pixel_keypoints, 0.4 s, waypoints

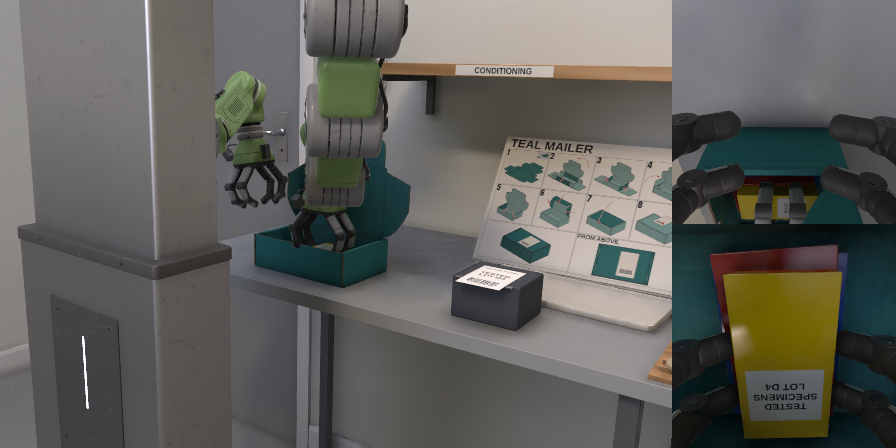R -29 62 1443, -2 98 22, -79 -15 59, 56, tips 19 -35 138, 18 37 138, -18 36 138, -18 -36 138. L -169 -39 1536, 12 99 10, 63 -16 76, 49, tips 18 33 131, 18 -33 131, -18 -32 131, -18 32 132. Base. Camera 1211, 2 -98 -22

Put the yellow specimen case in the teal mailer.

R488440493505530490471519497t500489509i500506509m500508509r500494509 L416392500434469499414476502i500500500m500500500r500499500 B500500500
